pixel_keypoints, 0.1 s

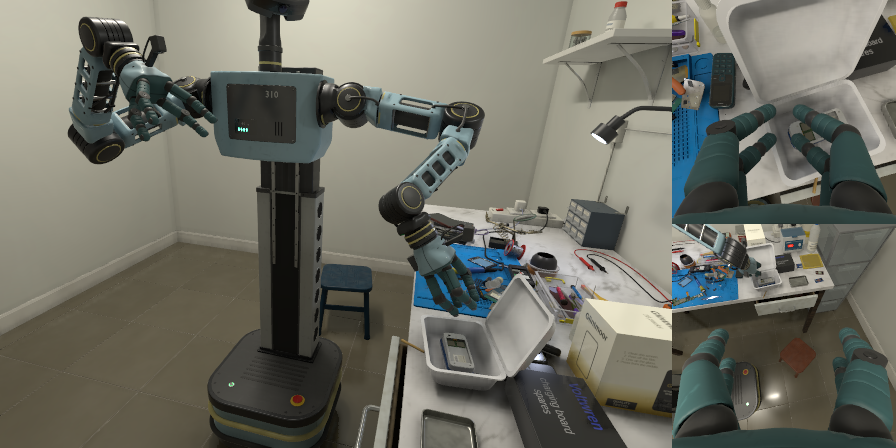R -283 -179 645, 65 76 -8, -42 26 -87, 112, tips 19 -66 131, 19 66 131, -19 66 131, -19 -66 131. L 241 148 677, 53 85 -3, -47 26 -84, 16, tips 19 17 131, 19 -16 131, -19 -16 131, -19 16 131. Camera 438, 5 -95 -32

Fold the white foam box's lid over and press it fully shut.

R304280500370350500312353500 L590537496626620511625604522t500500500i500500500m500500500r500500500
